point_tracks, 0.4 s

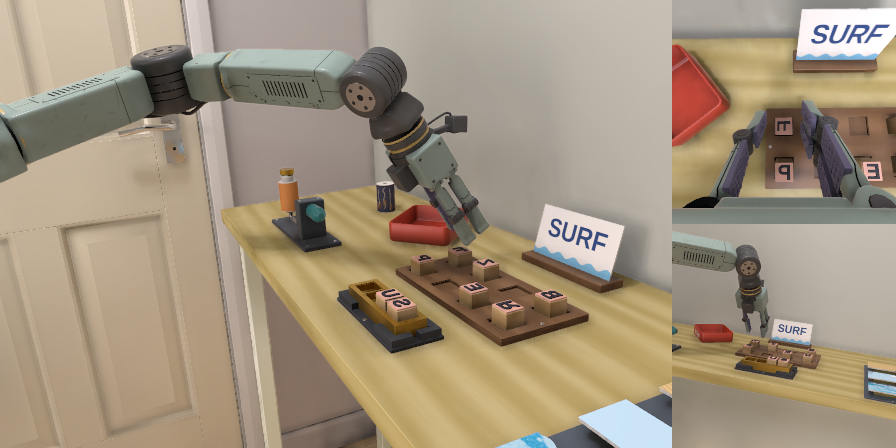R 183 -3 783, 55 73 41, 35 24 -90, 42. Camera 303, -7 -96 -28
0: (419.8, 157.7, 0.734)
1: (447.9, 216.3, 0.811)
2: (471.8, 226.4, 0.755)

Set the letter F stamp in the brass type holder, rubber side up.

0: (419.6, 164.7, 0.736)
1: (447.3, 222.4, 0.814)
2: (471.5, 232.8, 0.758)
